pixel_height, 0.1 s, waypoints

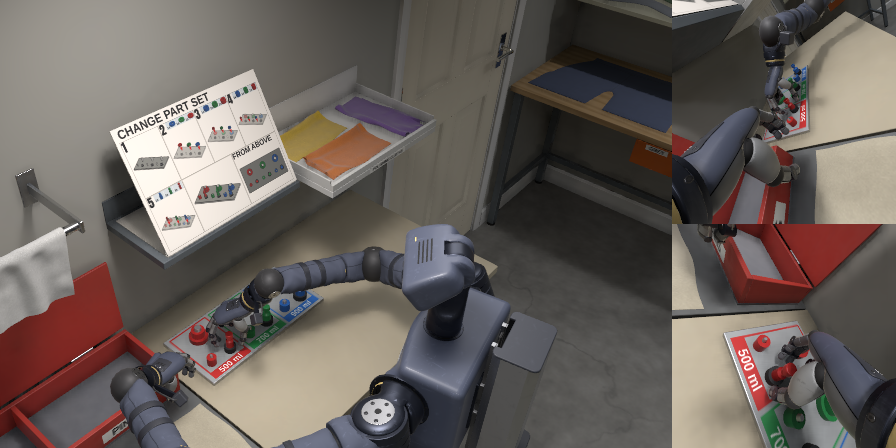R -220 1387 1261, 0 100 -2, -100 0 4, 44, tips 15 17 125, 24 77 125, 6 76 126, -10 41 62, -21 39 56. L -302 1314 1056, 9 97 24, -33 26 -91, 50, tips 15 -14 124, 23 -79 125, 6 -80 125, -10 -40 66, -21 -39 59. Base. Camera 1431, 3 62 79, 100 -4 0

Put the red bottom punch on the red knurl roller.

R228335062500500500501t500499500i500500500m501500500r500500503l500500503 L180384117500499500501t500500500i500500500m501500500r500500499l500500500 B500500499
